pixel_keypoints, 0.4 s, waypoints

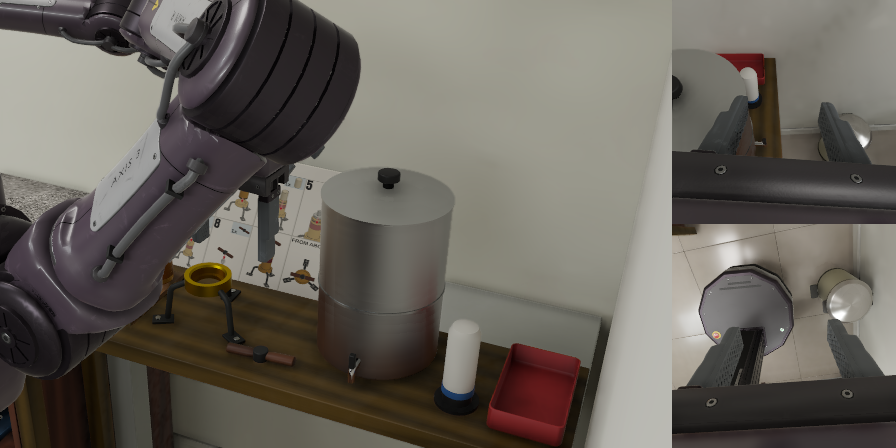R -111 16 930, -4 89 46, 89 24 -39, 73. L -45 -82 1047, 71 70 -9, -48 39 -79, 61. Base. Camera 751, 4 -89 -46

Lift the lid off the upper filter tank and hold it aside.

R395366501361504501434536501 L394296501444413501478382501 B585520489
